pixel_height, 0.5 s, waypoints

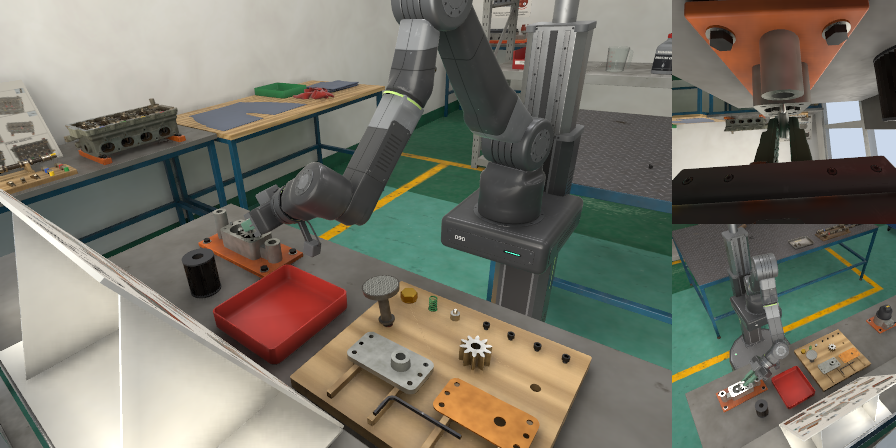R -198 390 771, -68 50 53, -61 1 -79, 11. Base. Camera 465, -3 46 89, 100 7 0

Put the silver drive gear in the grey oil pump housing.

R251224071500500501510 B500500500
